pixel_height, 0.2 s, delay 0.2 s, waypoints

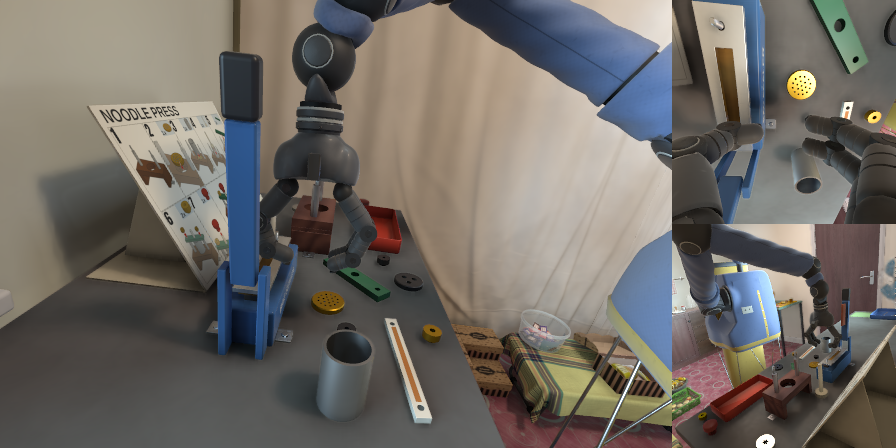R -10 223 420, 4 99 -12, 100 -4 -4, 47, tips 0 -36 159, 15 34 160, -15 34 161. Base. Camera 316, 4 36 93, 99 -12 0

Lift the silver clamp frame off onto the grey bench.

R270249090513500501501t500500501i500500500m500500500 B500500500
